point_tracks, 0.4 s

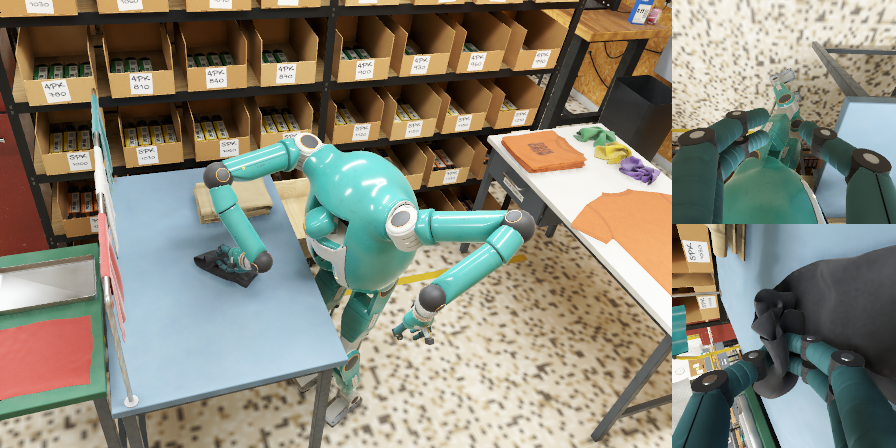R -401 120 1995, -70 0 71, 33 88 33, 2, tips 0 -14 146, 12 5 146, -12 6 147. L 211 325 1683, -17 56 81, -95 13 -29, 27, tips 0 23 146, 12 -21 147, -12 -21 147. Base. Camera 2279, 10 -75 -65
0: (239.8, 259.1, 1.909)
1: (218.4, 254.7, 1.991)
2: (220.9, 260.1, 1.999)
3: (0.000, -0.014, 0.146)
4: (0.012, 0.005, 0.146)
5: (-0.012, 0.006, 0.147)
10: (418.7, 316.1, 1.586)
11: (399.6, 335.2, 1.676)
12: (414.2, 332.2, 1.690)
13: (0.000, 0.023, 0.146)
14: (0.012, -0.021, 0.147)
15: (-0.012, -0.021, 0.147)
base: (0.000, 0.000, 0.000)

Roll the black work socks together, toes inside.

0: (240.1, 258.8, 1.909)
1: (218.8, 255.6, 1.992)
2: (221.2, 260.5, 1.998)
3: (0.000, 0.015, 0.130)
4: (0.012, -0.016, 0.135)
5: (-0.012, -0.016, 0.135)
10: (418.7, 316.1, 1.586)
11: (399.5, 335.3, 1.676)
12: (414.1, 332.3, 1.690)
14: (0.012, -0.021, 0.146)
